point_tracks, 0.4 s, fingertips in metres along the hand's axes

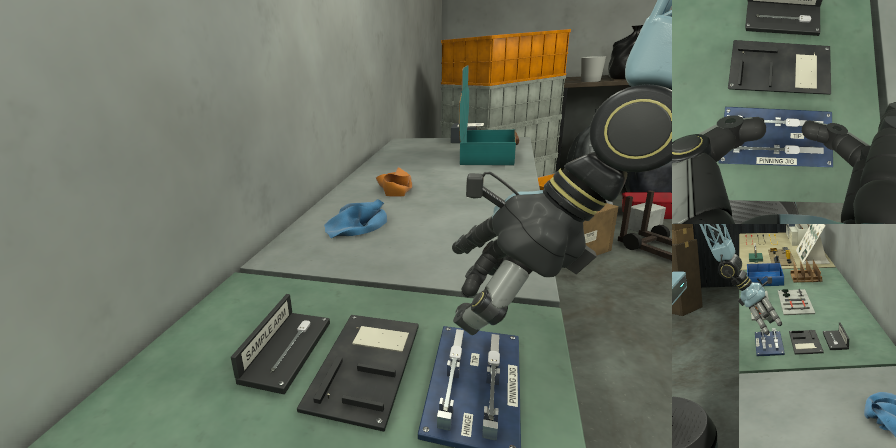R 169 105 580, -48 72 50, 34 -37 86, 40, tips 0 -32 158, 30 122 160, 0 31 160, -30 125 157. Camera 440, -8 -93 -36
0: (528.1, 238.6, 0.520)
1: (461.5, 315.4, 0.554)
2: (465.8, 291.3, 0.606)
3 thumb: (0.000, -0.032, 0.158)
4 index: (0.030, 0.122, 0.160)
5 middle: (0.000, 0.031, 0.160)
6 ring: (-0.030, 0.125, 0.157)

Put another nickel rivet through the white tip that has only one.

done
